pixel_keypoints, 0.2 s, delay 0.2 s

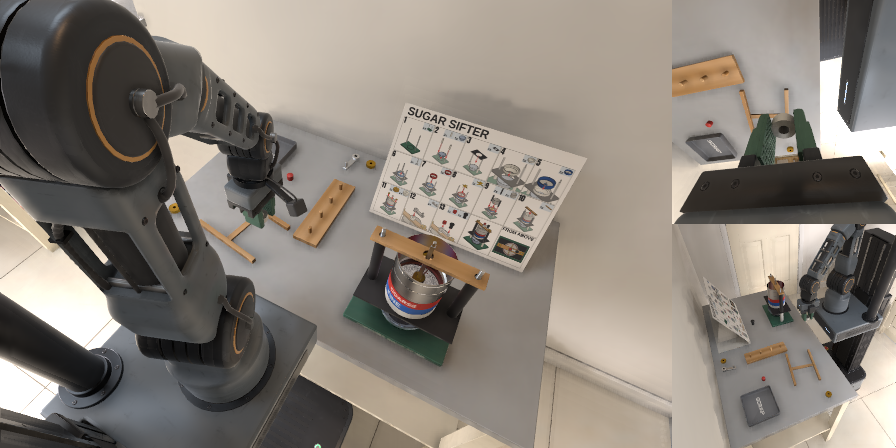R -147 -20 672, -6 62 79, -46 68 -57, 25. Base. Camera 741, 5 -62 -78

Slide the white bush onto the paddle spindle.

R469397399472470404467481423 B500500500
